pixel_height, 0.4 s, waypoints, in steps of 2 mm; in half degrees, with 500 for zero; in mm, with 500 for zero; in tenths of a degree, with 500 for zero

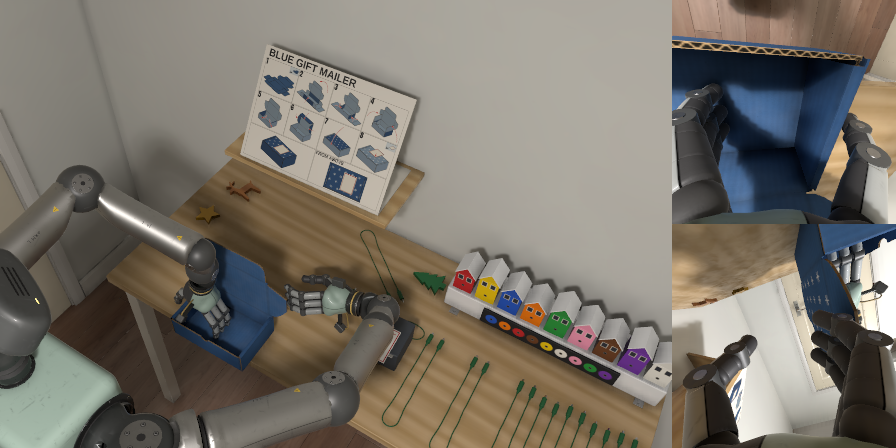R -49 1324 943, -87 24 44, -49 -25 -84, 58, tips 0 -38 145, 23 37 147, 0 37 147, -23 37 147. L -310 1431 929, -16 98 9, -85 -18 49, 121, tips 0 70 145, 23 -69 146, 0 -68 147, -23 -69 146. Base. Camera 2243, 2 75 66, 100 -3 0

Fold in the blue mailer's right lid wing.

R286299460500500500484t500508500i500492500m500491500r500491500 L199316399503500505505i500502501m500493498r500501501 B500500500
